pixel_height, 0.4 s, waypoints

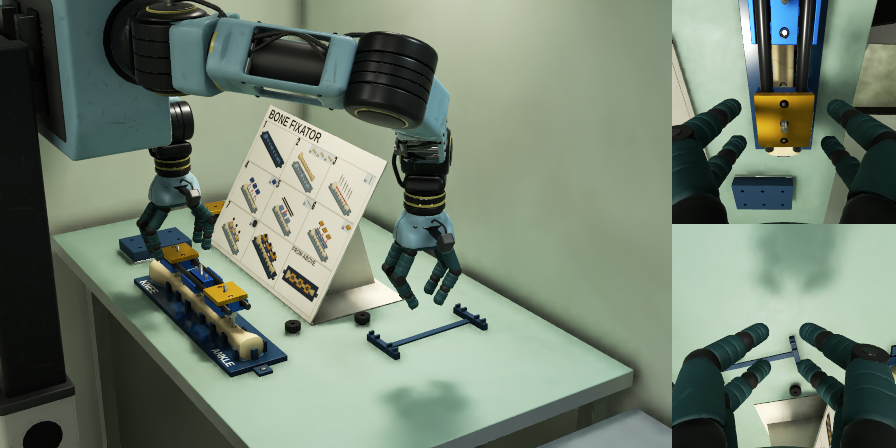R 124 656 1360, 0 100 1, -95 0 -32, 24, tips 18 -20 131, 19 21 131, -19 20 131, -19 -20 131. L -277 690 1628, 0 100 0, -85 0 -52, 70, tips 19 43 130, 19 -43 131, -19 -43 131, -19 43 131. Base. Camera 795, 0 37 93, 100 0 0

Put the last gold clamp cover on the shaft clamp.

R421292140500500500501t500500500i500500500m500500500r500500500 L178220125500469500501t500501500i500500500m500500500r500500500 B500500500
